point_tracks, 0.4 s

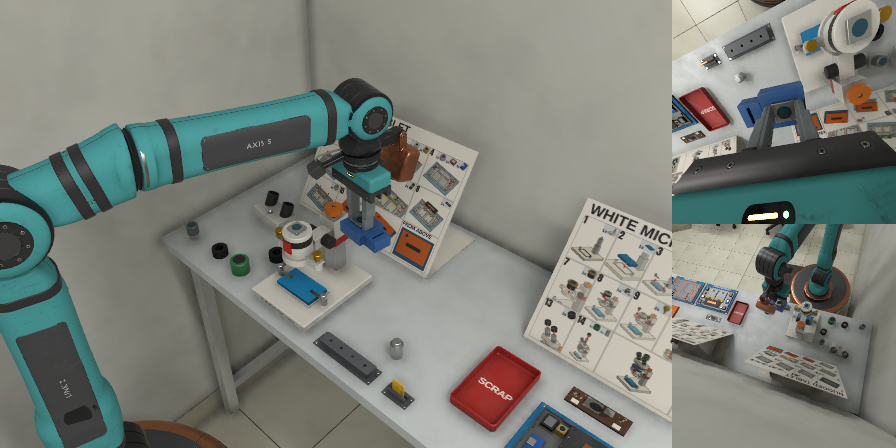R 46 -12 1112, 3 78 62, -60 -48 63, 29. Base. Camera 934, -3 -78 -62
0: (359.8, 162.3, 1.038)
1: (368.3, 223.2, 1.097)
2: (351.7, 210.6, 1.128)
base: (0.000, 0.000, 0.000)

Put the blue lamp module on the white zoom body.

0: (344.4, 158.6, 1.040)
1: (347.2, 216.4, 1.107)
2: (343.9, 210.2, 1.122)
